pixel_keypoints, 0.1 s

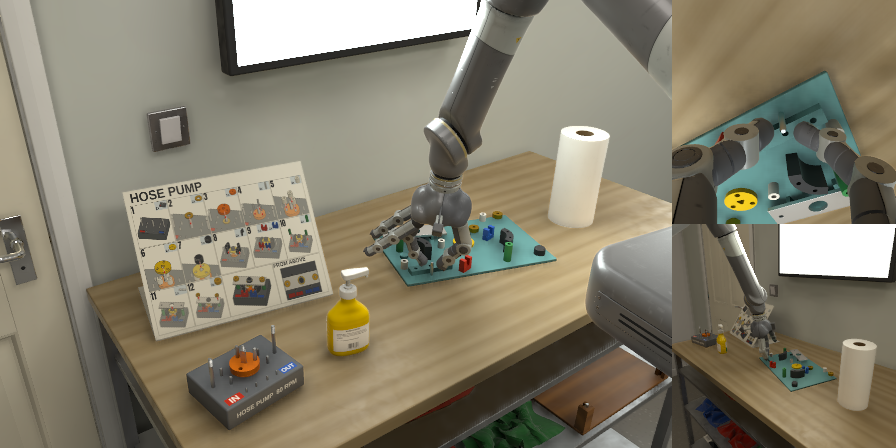R 195 69 1293, -4 80 59, -96 -19 19, 17, tips 0 -21 176, 30 124 158, 0 19 178, -30 124 157. Base. Camera 1535, -1 -89 -46

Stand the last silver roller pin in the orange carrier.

R603481502602555502587550501t500500500i500501500m500500500r500500500 B500500500
